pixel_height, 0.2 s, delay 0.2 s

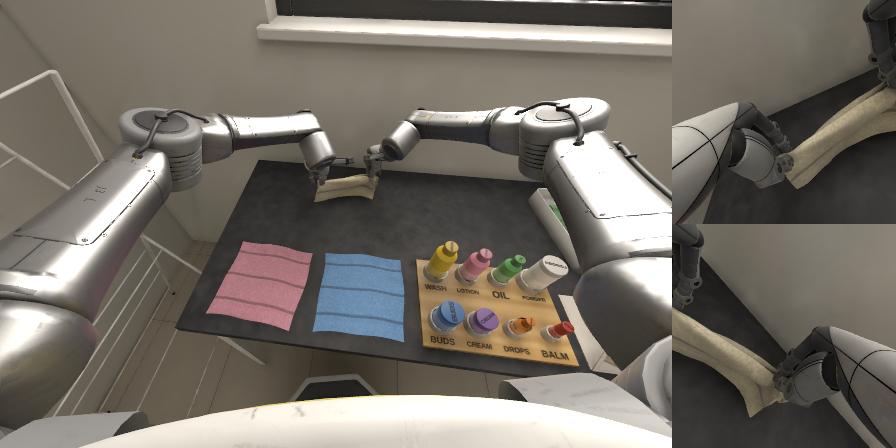R 130 589 675, 0 100 0, -21 0 98, 0, tips 19 53 131, 24 60 136, 6 63 136, -11 55 132. L -52 589 635, 0 100 0, 21 0 -98, 0, tips 19 -50 130, 24 -67 136, 7 -66 135, -11 -60 132. Base. Head -4 52. Camera 693, 0 79 61, 100 0 0

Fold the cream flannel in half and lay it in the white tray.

R374183094500500500500t502523486i497480490m500488494r500500500 L322191094500499500499t502480490i498521491m499510496r500499500 B500500500
